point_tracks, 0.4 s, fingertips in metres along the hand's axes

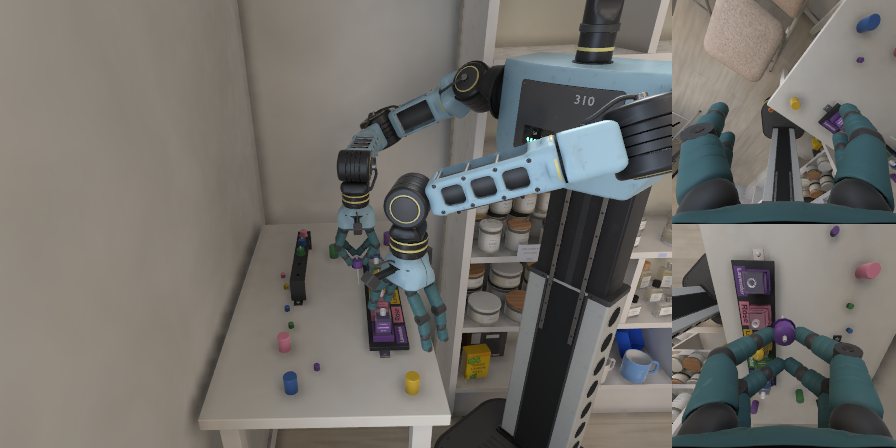R 48 73 1042, 4 89 46, -100 4 0, 16, tips 18 -16 130, 19 17 131, -19 6 127, -19 -6 127. L 119 160 766, 4 89 46, -59 -35 73, 112, tips 19 66 131, 19 -66 131, -19 -66 131, -19 66 131. Base. Camera 741, -4 -89 -46
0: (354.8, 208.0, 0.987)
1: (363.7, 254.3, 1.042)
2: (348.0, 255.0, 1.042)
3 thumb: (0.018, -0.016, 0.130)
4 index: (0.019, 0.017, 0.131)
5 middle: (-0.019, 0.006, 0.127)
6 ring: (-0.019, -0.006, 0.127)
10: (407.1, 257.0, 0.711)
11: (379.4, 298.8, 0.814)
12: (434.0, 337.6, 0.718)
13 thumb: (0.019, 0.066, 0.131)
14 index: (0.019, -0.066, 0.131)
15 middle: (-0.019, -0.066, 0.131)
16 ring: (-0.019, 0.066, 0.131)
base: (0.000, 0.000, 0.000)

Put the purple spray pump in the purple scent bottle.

0: (375.6, 227.7, 0.958)
1: (379.4, 273.1, 1.018)
2: (371.7, 276.3, 1.008)
3 thumb: (0.018, -0.006, 0.127)
4 index: (0.019, 0.000, 0.124)
5 middle: (-0.019, 0.002, 0.125)
6 ring: (-0.019, -0.002, 0.125)
10: (407.2, 257.1, 0.710)
11: (379.5, 298.8, 0.813)
12: (434.1, 337.7, 0.718)
